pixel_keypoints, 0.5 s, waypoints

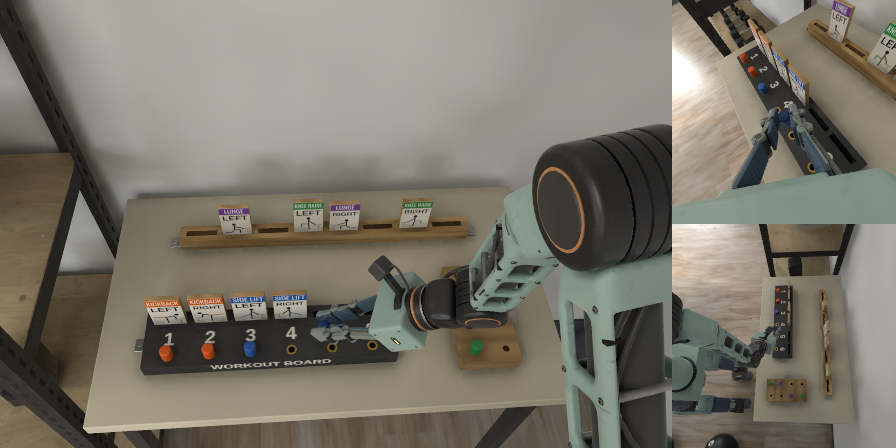R -14 163 912, -72 24 65, 27 -76 59, 18. Base. Camera 1757, 3 -60 -80

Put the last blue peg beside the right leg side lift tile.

R510655521455675526459660513 B500500500
